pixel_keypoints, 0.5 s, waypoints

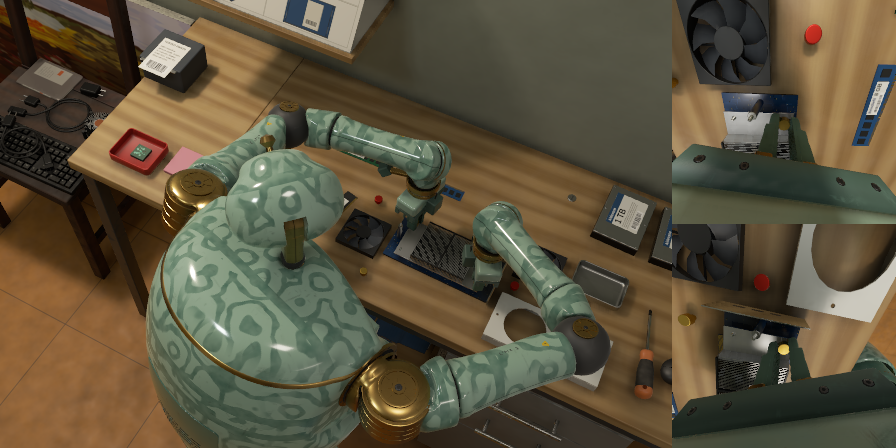R 293 117 1592, -2 55 83, -5 83 -55, 15. L 172 -7 1670, -3 56 83, 64 -63 44, 15. Base. Camera 1419, 2 -56 -83

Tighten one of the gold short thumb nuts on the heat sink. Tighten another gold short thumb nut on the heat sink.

R651537500639569502640597498 L584445500585484501572503498 B500500500
